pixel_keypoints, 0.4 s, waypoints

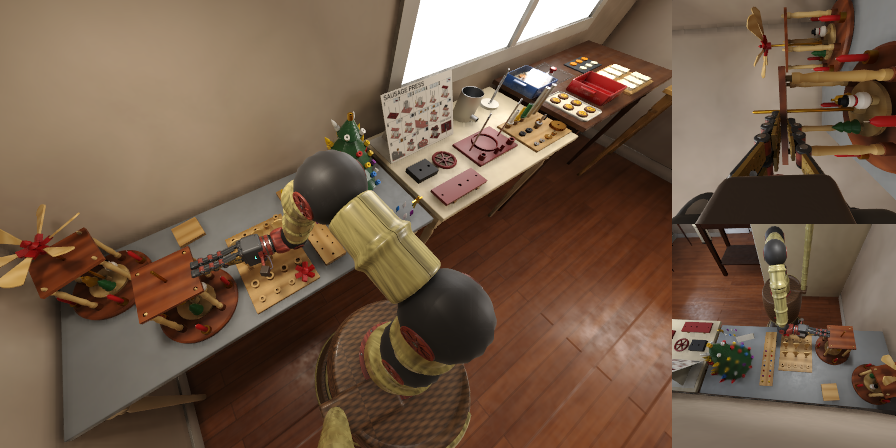R -379 128 684, -91 33 -25, -2 55 83, 10. Base. Camera 1590, 0 -54 -84

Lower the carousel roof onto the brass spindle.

R407546508363566513366571502 B500500500
